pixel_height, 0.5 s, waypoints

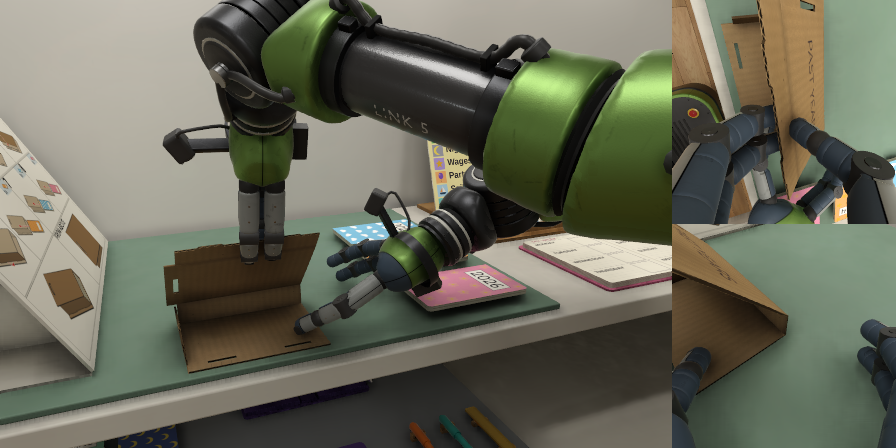R -16 270 598, -81 49 31, 29 -12 95, 119, tips 0 -69 145, 12 67 146, -12 67 146. L -80 183 521, -9 97 24, -14 -25 96, 0, tips 0 12 144, 12 -5 146, -12 -2 145. Base. Camera 300, 0 29 96, 100 2 0

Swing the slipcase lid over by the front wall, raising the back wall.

R327300019505500496498t500502501i500500500m500500500 L248244118506517506502t500503500i500498500m500497500 B500500500
